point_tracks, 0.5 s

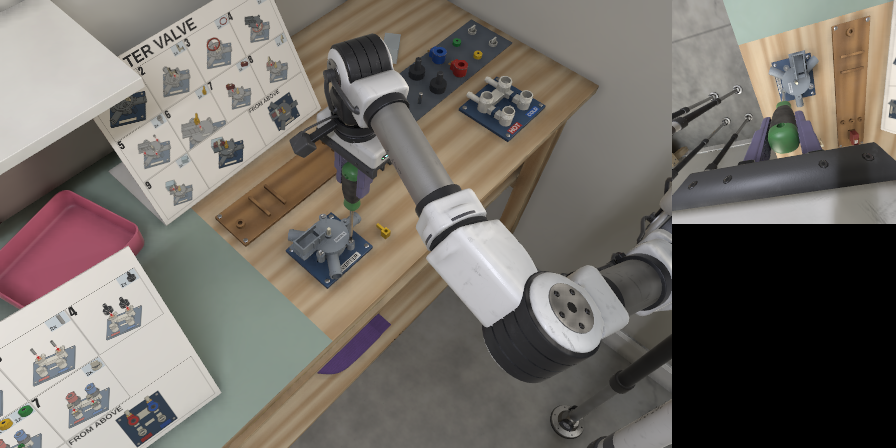R 26 -65 885, -1 56 83, -71 -59 39, 31. Base. Camera 931, 0 -55 -84
0: (355.2, 125.5, 0.786)
1: (364.3, 190.2, 0.875)
2: (339.9, 171.3, 0.895)
base: (0.000, 0.000, 0.000)

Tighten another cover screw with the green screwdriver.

0: (356.6, 130.7, 0.788)
1: (354.9, 194.8, 0.878)
2: (350.3, 173.1, 0.900)
